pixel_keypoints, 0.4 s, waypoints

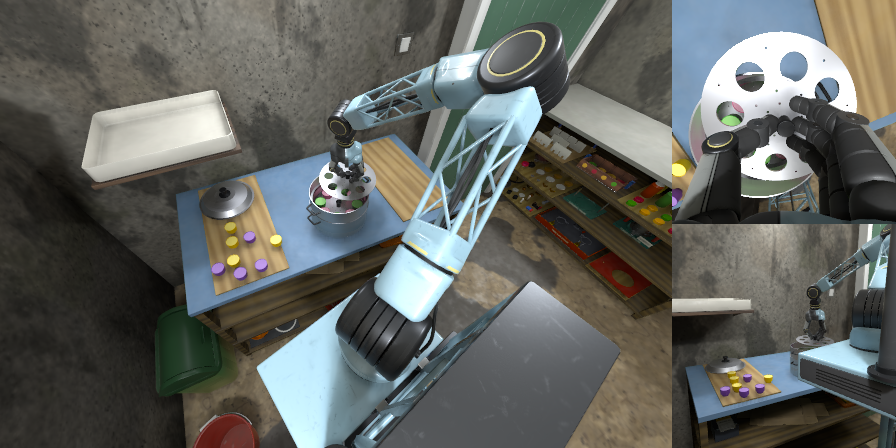R 46 -204 1050, 7 42 90, 100 -5 -6, 15, tips 0 -18 175, 30 15 177, 0 20 178, -30 15 177. Camera 925, 0 -61 -80

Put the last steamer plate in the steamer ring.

R506397491505427491511427492t500504499i500500500m500493498r500500500
